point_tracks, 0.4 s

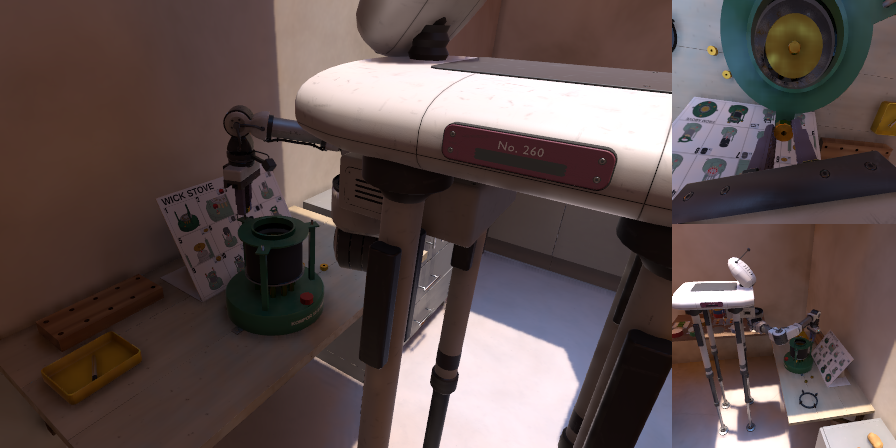R -236 -41 1140, -4 90 44, -27 42 -87, 23. Base. Camera 725, 3 -90 -44
0: (240.8, 162.4, 1.087)
1: (247.1, 203.8, 1.159)
2: (239.7, 210.2, 1.122)
base: (0.000, 0.000, 0.000)

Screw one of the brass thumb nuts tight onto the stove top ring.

0: (241.0, 164.5, 1.090)
1: (245.3, 207.3, 1.152)
2: (241.9, 210.3, 1.134)
